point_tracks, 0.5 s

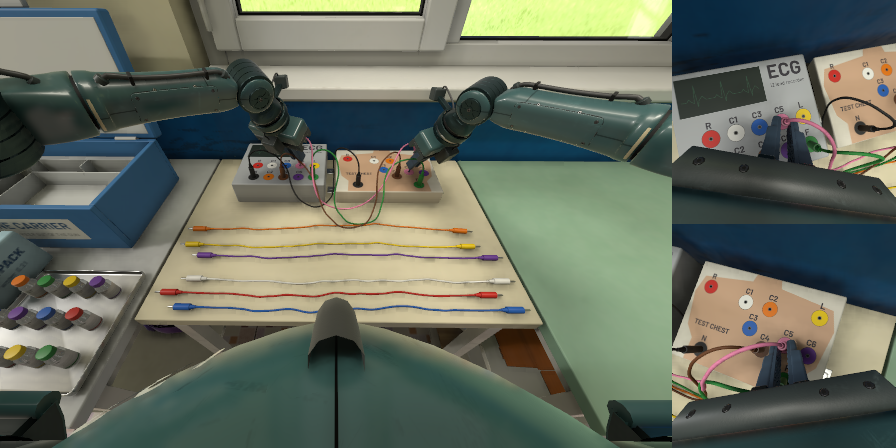R 195 -152 608, -23 26 94, 87 -37 32, 11. L -94 -167 589, 21 25 94, 90 33 -29, 11. Base. Head 0 49. Camera 430, 0 -66 -75
0: (445.4, 132.3, 0.495)
1: (408.8, 163.4, 0.603)
2: (418.3, 159.8, 0.612)
10: (273.8, 121.5, 0.476)
11: (301.5, 155.2, 0.585)
12: (290.7, 152.1, 0.594)
base: (0.000, 0.000, 0.000)
head: (0.001, 0.850)

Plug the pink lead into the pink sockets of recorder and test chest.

0: (444.0, 135.6, 0.500)
1: (409.6, 165.2, 0.610)
2: (415.8, 162.8, 0.616)
10: (274.4, 125.2, 0.481)
11: (299.9, 157.4, 0.592)
12: (292.8, 155.3, 0.598)
head: (-0.001, 0.848)
